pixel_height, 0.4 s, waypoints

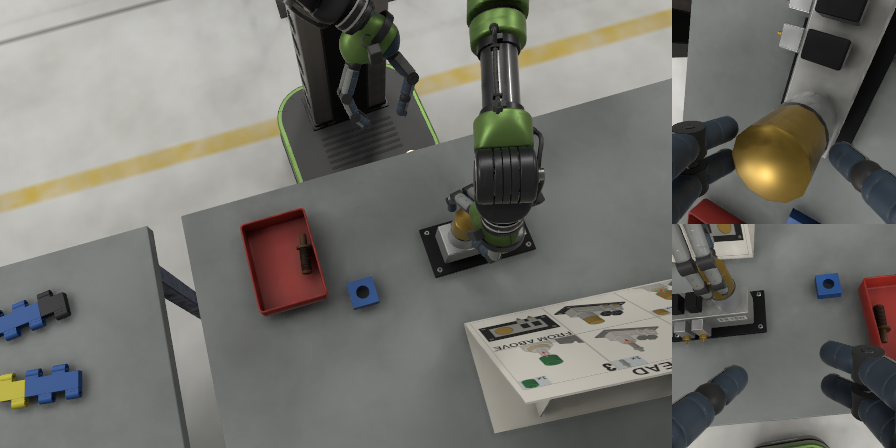R 23 784 468, 16 79 -60, -97 0 -25, 46, tips 0 -32 145, 12 31 147, -12 31 146. L 167 908 319, -17 93 34, 41 38 -83, 57, tips 0 38 145, 12 -37 146, -12 -37 146. Base. Camera 1044, -6 94 34, 100 6 0

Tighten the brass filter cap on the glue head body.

R381111260500500500499t500500500i500500500m500500500 L469221135500380499501t500500500i500500500m500500500 B500500500
